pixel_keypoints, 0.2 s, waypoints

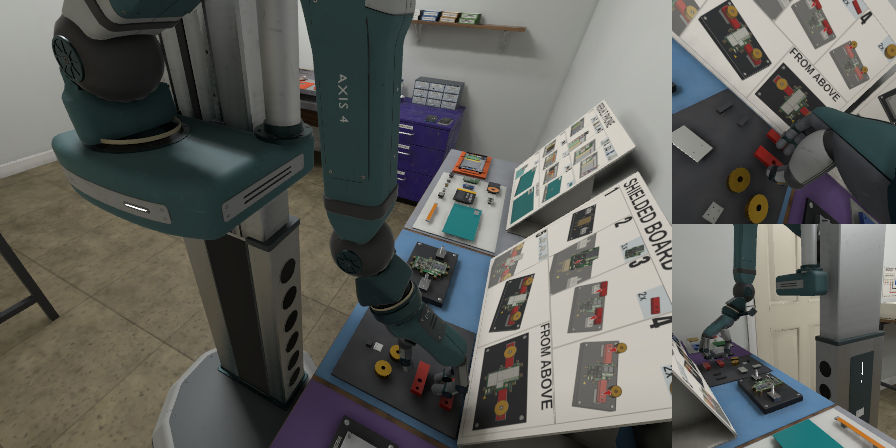R 129 218 470, -4 81 58, 89 30 -35, 28, tips 15 25 124, 21 68 125, 4 69 125. Base. Camera 483, 4 -81 -58

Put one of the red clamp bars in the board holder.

R605646507572713505600733508t500500500i500501501m500500500 B500500500
